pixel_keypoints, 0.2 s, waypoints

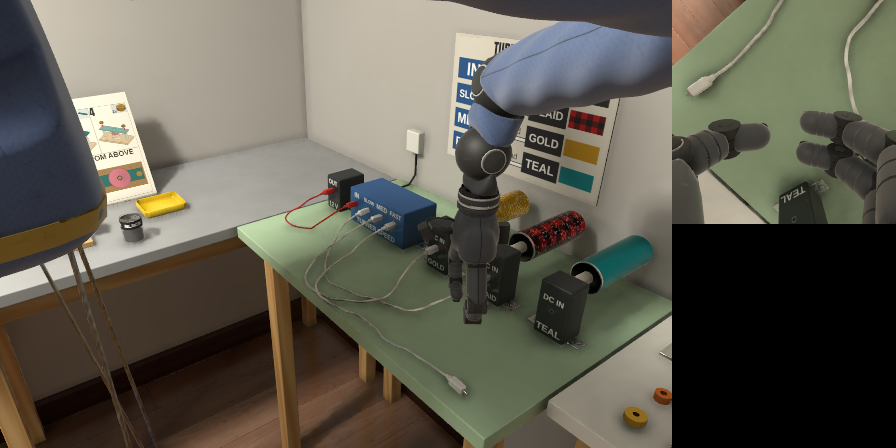R 214 135 861, 3 89 46, 9 -46 89, 23, tips 0 -23 159, 15 23 160, -15 22 160. Base. Camera 586, -2 -89 -45

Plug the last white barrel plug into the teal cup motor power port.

R631553455621662460628641453t500500500i500500500m500500500 B500500500
